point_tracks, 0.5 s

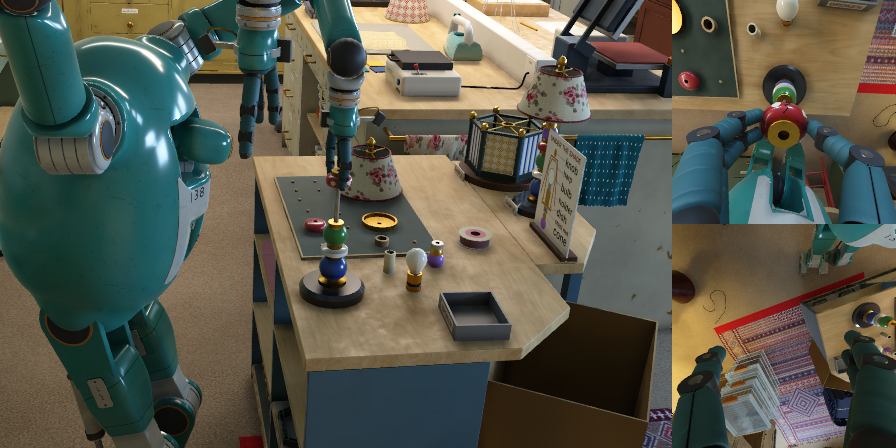R -112 -133 1225, -5 91 42, 11 -41 90, 126, tips 0 -75 146, 12 74 147, -12 74 147. L 6 -94 1697, -6 90 43, 17 43 -89, 45, tips 0 33 146, 12 -30 147, -12 -30 147. Base. Camera 1651, 6 -91 -42
0: (257.0, 44.5, 1.175)
1: (244.7, 146.1, 1.159)
2: (265.3, 113.5, 1.291)
3: (0.000, -0.075, 0.146)
4: (0.012, 0.074, 0.147)
5: (-0.012, 0.074, 0.147)
10: (342.0, 116.0, 1.646)
11: (341.2, 181.2, 1.668)
12: (335.5, 168.5, 1.726)
13: (0.000, 0.033, 0.146)
14: (0.012, -0.030, 0.147)
15: (-0.012, -0.030, 0.147)
base: (0.000, 0.000, 0.000)

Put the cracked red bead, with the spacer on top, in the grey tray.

0: (257.0, 44.4, 1.175)
1: (244.8, 146.0, 1.159)
2: (265.3, 113.4, 1.292)
10: (354.2, 88.0, 1.613)
11: (352.5, 153.4, 1.642)
12: (347.6, 144.1, 1.687)
13: (0.000, 0.017, 0.142)
14: (0.012, -0.019, 0.144)
15: (-0.012, -0.020, 0.145)
